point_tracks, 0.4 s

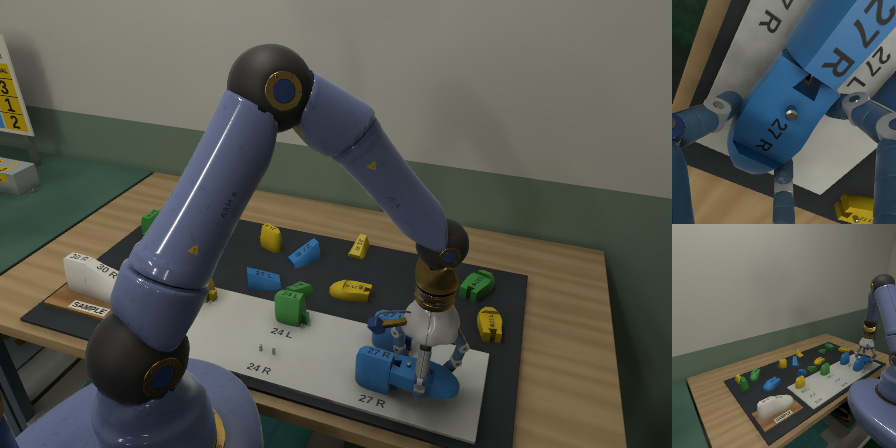R 146 243 882, -2 86 52, 30 -49 82, 68, tips 0 -45 147, 36 21 146, -35 20 146. Base. Camera 731, 0 -85 -52
0: (431.0, 313.9, 0.820)
1: (418.6, 389.4, 0.846)
2: (427.3, 351.2, 0.918)
3: (0.000, -0.045, 0.147)
4: (0.036, 0.021, 0.146)
5: (-0.035, 0.020, 0.146)
base: (0.000, 0.000, 0.000)

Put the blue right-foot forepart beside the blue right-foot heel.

0: (429.8, 319.9, 0.827)
1: (418.2, 391.0, 0.860)
2: (425.5, 359.2, 0.920)
3: (0.000, -0.032, 0.145)
4: (0.029, 0.012, 0.144)
5: (-0.028, 0.011, 0.144)
